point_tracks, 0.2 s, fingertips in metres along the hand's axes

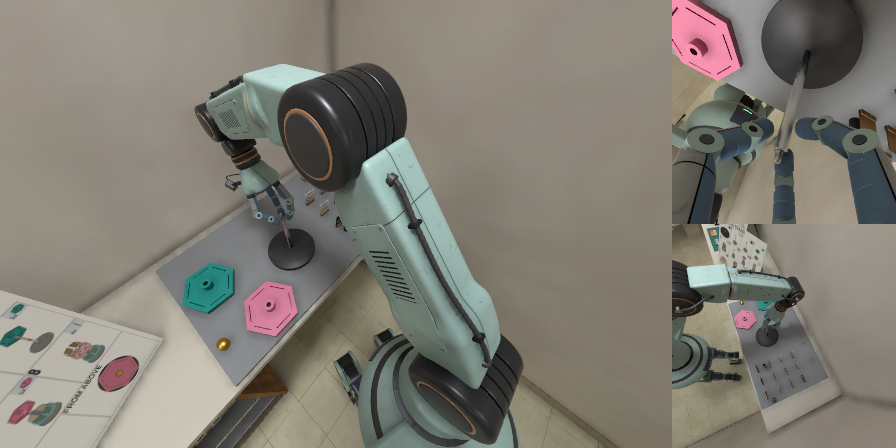R -144 -21 590, 35 77 53, 66 -60 45, 23, tips 0 -19 147, 17 10 147, -17 10 147. Base. Camera 1498, 0 -59 -81
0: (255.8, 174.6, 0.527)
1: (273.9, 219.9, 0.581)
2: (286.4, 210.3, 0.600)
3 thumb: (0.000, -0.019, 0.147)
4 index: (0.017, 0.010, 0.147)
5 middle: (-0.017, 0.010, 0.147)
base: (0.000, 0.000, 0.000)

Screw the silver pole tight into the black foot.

0: (256.1, 174.4, 0.527)
1: (275.2, 218.8, 0.583)
2: (285.2, 211.3, 0.598)
3 thumb: (0.000, -0.015, 0.147)
4 index: (0.013, 0.007, 0.146)
5 middle: (-0.014, 0.007, 0.147)
